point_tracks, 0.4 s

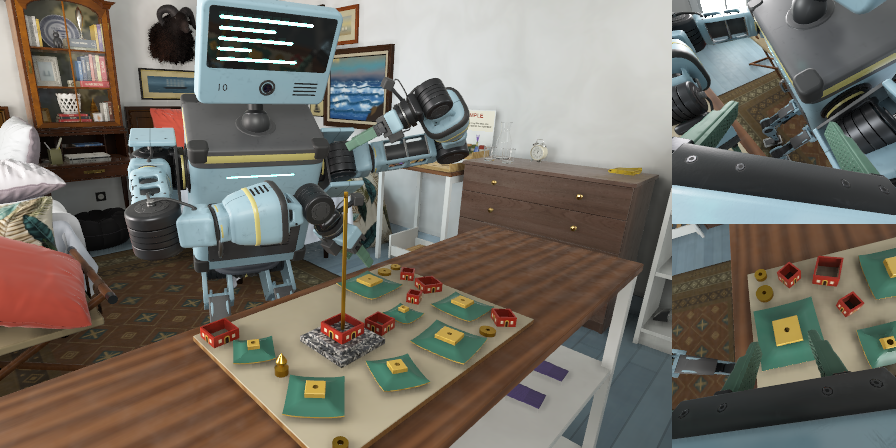R 53 81 1021, 48 59 65, 68 22 -70, 59. L 46 -200 1029, -86 43 27, 15 -29 95, 110. Base. Camera 477, 2 -96 -29
0: (333.0, 227.4, 0.944)
1: (345.3, 252.1, 1.049)
2: (368.7, 261.1, 0.994)
10: (398.1, 116.9, 0.997)
11: (356.4, 138.5, 1.091)
12: (350.6, 144.2, 0.968)
base: (0.000, 0.000, 0.000)

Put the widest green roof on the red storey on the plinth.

0: (348.2, 233.8, 0.980)
1: (358.8, 257.0, 1.086)
2: (382.1, 266.0, 1.030)
10: (398.2, 117.1, 0.997)
11: (356.4, 138.5, 1.091)
12: (350.6, 144.2, 0.968)
